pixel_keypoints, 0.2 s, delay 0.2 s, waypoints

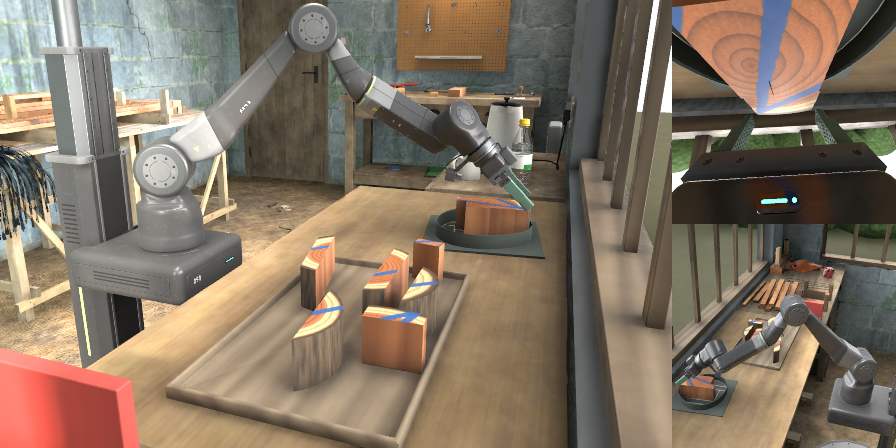R 412 -56 1236, 68 73 4, 25 -29 92, 89. Base. Camera 402, 0 -96 -29

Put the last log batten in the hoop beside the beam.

R641375464680447463677429466 B500500500
